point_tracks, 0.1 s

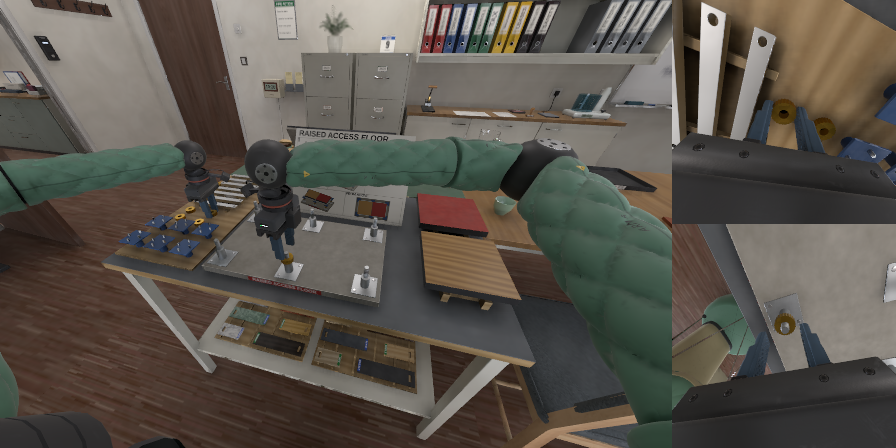R -123 57 541, 0 80 60, 30 -57 76, 42. L -453 -44 814, -1 80 60, -9 60 -80, 30. Base. Camera 456, 0 -80 -60
0: (276.5, 204.1, 0.469)
1: (277.8, 255.1, 0.517)
2: (290.0, 238.4, 0.565)
10: (198.5, 180.7, 0.742)
11: (206.6, 214.8, 0.795)
12: (213.9, 207.2, 0.834)
base: (0.000, 0.000, 0.000)

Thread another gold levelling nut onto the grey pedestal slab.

0: (276.5, 205.2, 0.472)
1: (277.8, 255.8, 0.520)
2: (289.9, 239.2, 0.568)
10: (198.6, 180.8, 0.742)
11: (207.4, 214.0, 0.798)
12: (213.3, 207.9, 0.831)
